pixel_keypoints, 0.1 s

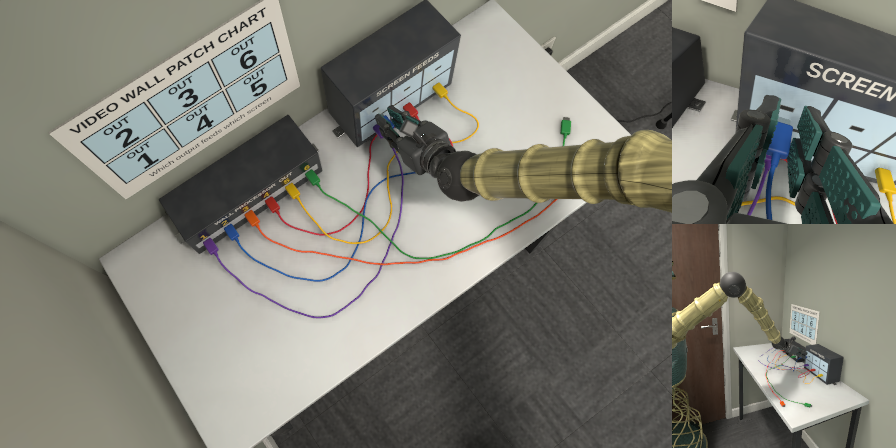R 110 -201 1166, -47 -52 72, 81 -57 12, 19. Base. Camera 1185, -8 -32 -94

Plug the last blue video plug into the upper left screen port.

R586382501548349502555341500 B500500500
